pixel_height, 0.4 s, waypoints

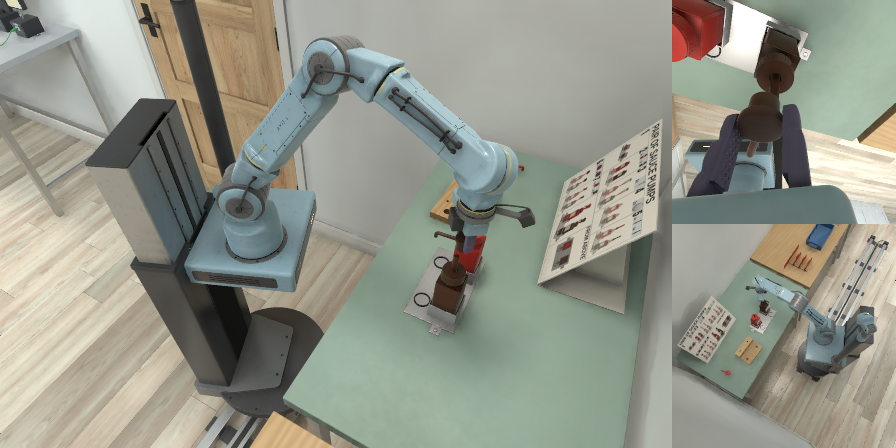R 228 676 589, 1 100 0, 6 0 -100, 36. Base. Camera 925, -3 72 70, 100 4 0

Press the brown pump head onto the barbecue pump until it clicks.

R462244252500502501490 B500500500
